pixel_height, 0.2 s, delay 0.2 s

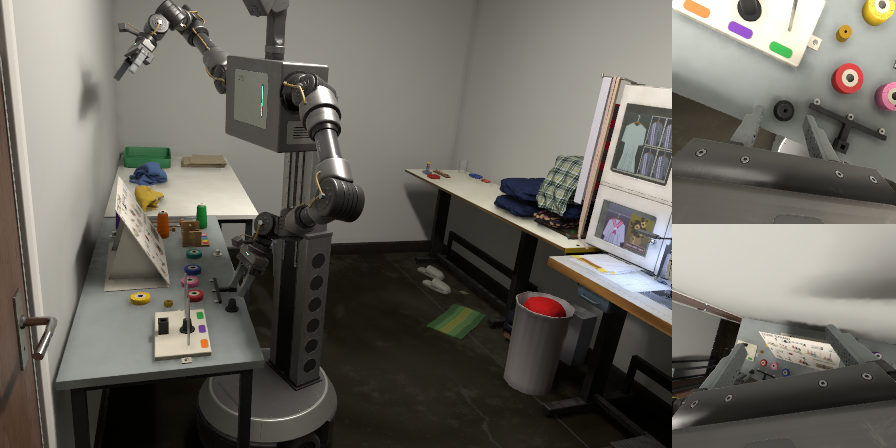R -691 119 1772, -30 73 -61, -68 28 68, 110. L -232 679 1385, -39 89 -23, -50 0 87, 56. Base. Camera 750, 3 31 95, 100 -9 0

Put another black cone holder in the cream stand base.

R124072631 L233297039500499500488 B500500500
